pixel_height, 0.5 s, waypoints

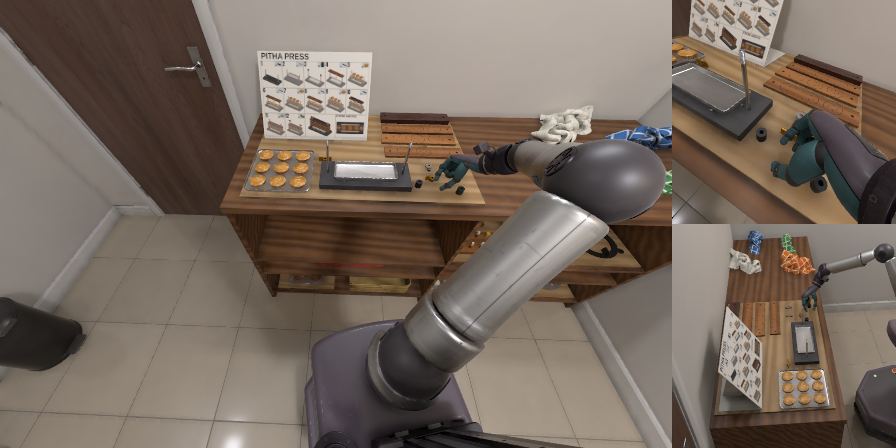R 338 543 585, -45 89 -6, -13 0 99, 17, tips 15 25 124, 16 69 126, 6 44 74, -10 40 66, -21 39 60. Base. Camera 600, 0 80 61, 100 0 0

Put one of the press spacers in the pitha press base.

R429175068500541500499t500500499i500500500m500500500r500500500l500500500
